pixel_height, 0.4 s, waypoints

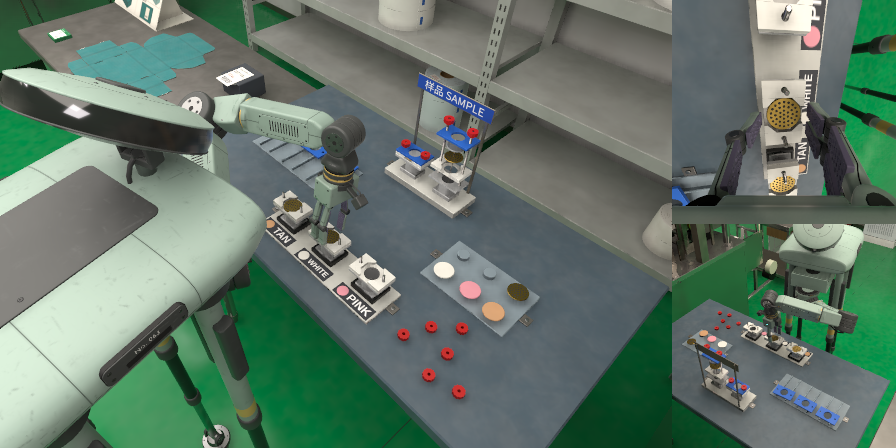R -14 807 740, -11 99 -10, -73 -15 -66, 57. Base. Camera 899, 0 73 68, 100 0 0

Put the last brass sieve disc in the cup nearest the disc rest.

R356225118501500498503
